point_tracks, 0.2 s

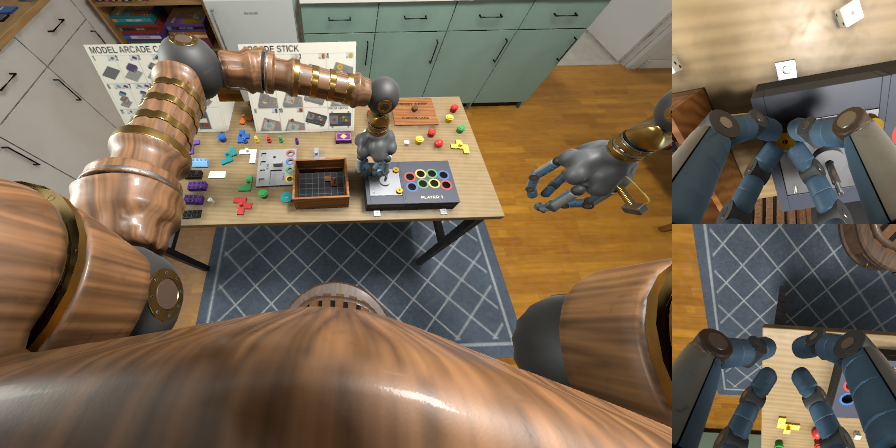R 563 -69 604, 0 41 91, -77 -58 26, 30, tips 0 -25 178, 25 0 179, 0 25 179, -24 0 178. L 128 -194 808, 4 43 90, 80 -56 23, 14, tips 0 19 176, 17 1 175, -1 -15 174, -17 1 176. Base. Camera 1522, 0 -41 -91
0: (589.7, 169.5, 0.495)
1: (553.3, 202.6, 0.598)
2: (534.3, 192.4, 0.611)
3: (0.000, -0.025, 0.178)
4: (0.025, 0.000, 0.179)
5: (0.000, 0.025, 0.179)
6: (-0.024, 0.000, 0.178)
10: (374.3, 144.3, 0.700)
11: (374.0, 166.7, 0.812)
12: (366.8, 171.5, 0.804)
13: (0.000, 0.019, 0.176)
14: (0.017, 0.001, 0.175)
15: (-0.001, -0.015, 0.174)
16: (-0.017, 0.001, 0.176)
base: (0.000, 0.000, 0.000)

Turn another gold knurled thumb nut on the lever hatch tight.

0: (589.6, 169.5, 0.495)
1: (553.2, 202.6, 0.598)
2: (534.2, 192.4, 0.611)
4: (0.025, 0.000, 0.178)
10: (374.2, 144.3, 0.700)
11: (372.5, 167.7, 0.811)
12: (368.0, 170.6, 0.806)
13: (0.000, 0.020, 0.176)
14: (0.017, 0.000, 0.175)
15: (-0.001, -0.014, 0.174)
16: (-0.016, 0.001, 0.176)
